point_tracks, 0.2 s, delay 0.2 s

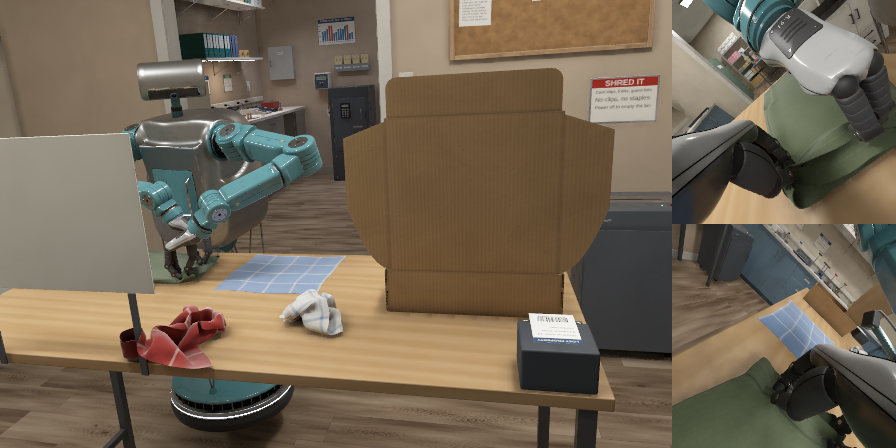R -397 105 1647, 6 96 27, 96 2 -27, 0, tips 18 44 122, 22 58 126, 5 53 123. L -416 136 1536, 1 96 28, 100 2 -9, 0, tips 17 -43 122, 22 -56 126, 5 -52 124. Base. Camera 536, -7 -96 -27
0: (193.9, 219.3, 1.614)
1: (195.9, 258.8, 1.649)
2: (202.1, 259.0, 1.644)
3: (0.018, 0.044, 0.122)
4: (0.022, 0.058, 0.126)
5: (0.005, 0.053, 0.123)
10: (178.6, 230.9, 1.503)
11: (185.8, 273.2, 1.535)
12: (178.6, 273.0, 1.537)
13: (0.017, -0.043, 0.122)
14: (0.022, -0.056, 0.126)
15: (0.005, -0.052, 0.124)
base: (0.000, 0.000, 0.000)

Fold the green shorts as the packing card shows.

0: (195.3, 219.8, 1.613)
1: (197.2, 259.3, 1.648)
2: (203.4, 259.5, 1.643)
3: (0.019, 0.070, 0.108)
4: (0.020, 0.034, 0.115)
5: (0.005, 0.045, 0.120)
10: (179.9, 231.3, 1.501)
11: (187.1, 273.6, 1.533)
12: (179.9, 273.4, 1.535)
13: (0.020, -0.071, 0.107)
14: (0.019, -0.033, 0.115)
15: (0.004, -0.044, 0.120)
